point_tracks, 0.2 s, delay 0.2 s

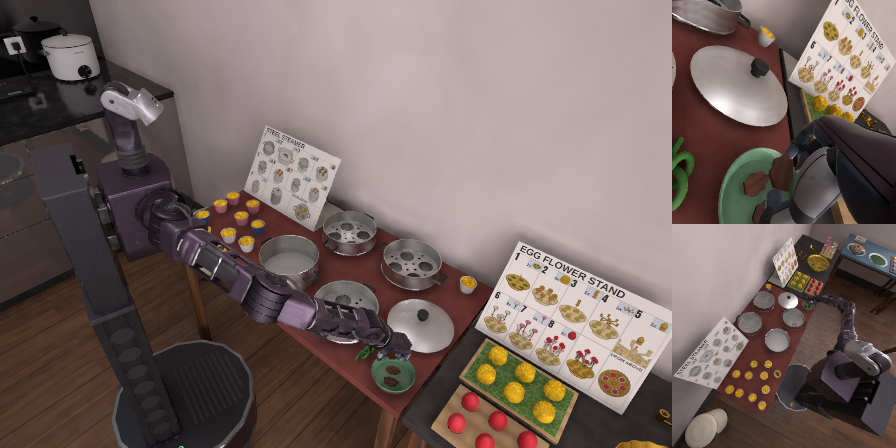R 156 358 1140, -4 79 61, 94 -17 28, 24, tips 13 12 91, 14 61 92, 5 37 58, -8 34 52, -18 34 47. Base. Camera 1044, 4 -79 -61
0: (398.1, 326.6, 1.067)
1: (385.0, 357.2, 1.133)
2: (399.8, 352.9, 1.146)
3: (0.013, 0.012, 0.091)
4: (0.014, 0.061, 0.092)
5: (0.005, 0.037, 0.058)
6: (-0.008, 0.034, 0.052)
7: (-0.018, 0.034, 0.047)
base: (0.000, 0.000, 0.000)

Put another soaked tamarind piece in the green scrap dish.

0: (395.3, 337.5, 1.093)
1: (383.2, 366.7, 1.160)
2: (396.7, 362.8, 1.171)
3: (0.013, 0.014, 0.090)
4: (0.014, 0.058, 0.091)
7: (-0.018, 0.033, 0.047)
